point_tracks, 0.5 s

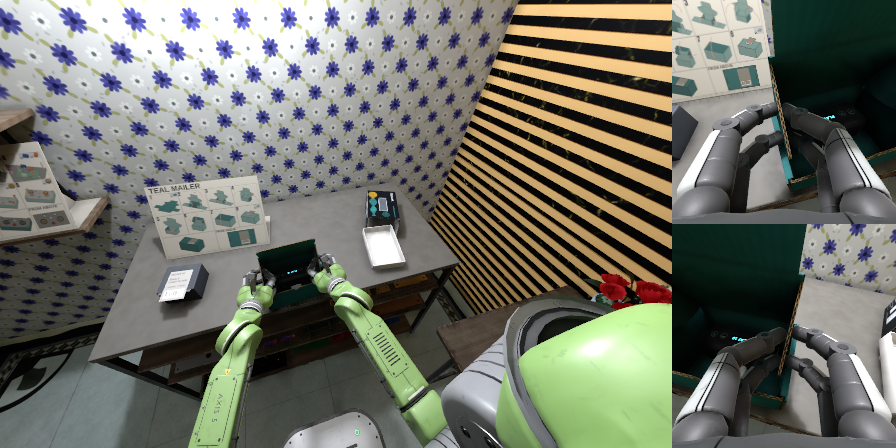R -61 137 763, -41 -25 88, 85 -44 28, 3, tips 19 -4 144, 18 15 148, -18 7 146, -18 -11 148. L -234 170 724, -10 -33 94, 99 4 12, 0, tips 18 2 145, 18 -13 147, -18 -7 145, -18 8 146. Base. Camera 1566, 0 -72 -70
0: (331.1, 279.8, 0.658)
1: (314.1, 264.8, 0.759)
2: (320.1, 261.4, 0.766)
3: (0.019, -0.004, 0.144)
4: (0.018, 0.015, 0.148)
5: (-0.018, 0.007, 0.146)
6: (-0.018, -0.011, 0.148)
10: (253.6, 300.0, 0.611)
11: (265.7, 275.8, 0.725)
12: (259.3, 275.7, 0.722)
13: (0.018, 0.002, 0.145)
14: (0.018, -0.013, 0.147)
15: (-0.018, -0.007, 0.145)
16: (-0.018, 0.008, 0.146)
base: (0.000, 0.000, 0.000)

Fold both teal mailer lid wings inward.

0: (330.9, 279.9, 0.660)
1: (312.4, 266.0, 0.760)
2: (321.5, 260.8, 0.770)
3: (0.019, -0.014, 0.146)
4: (0.018, 0.017, 0.146)
5: (-0.018, 0.015, 0.146)
6: (-0.018, -0.015, 0.147)
10: (254.3, 300.2, 0.615)
11: (266.3, 276.5, 0.729)
12: (259.9, 276.4, 0.727)
13: (0.018, -0.002, 0.143)
14: (0.018, 0.016, 0.132)
15: (-0.018, 0.003, 0.141)
16: (-0.018, -0.013, 0.134)
